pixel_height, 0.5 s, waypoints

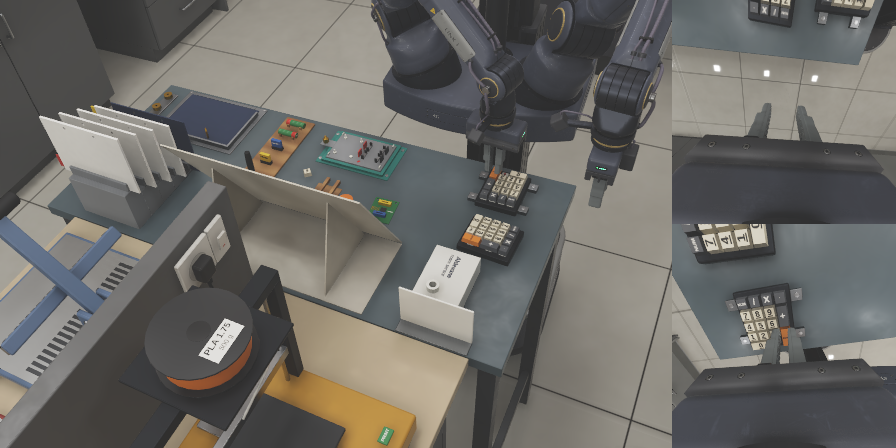R 222 1039 1105, 0 100 0, -85 0 52, 10. L 371 934 904, 0 100 0, 45 0 89, 36. Camera 1106, -8 73 68, 99 11 0

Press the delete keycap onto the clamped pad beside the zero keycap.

R400158069500544500526 L597191172
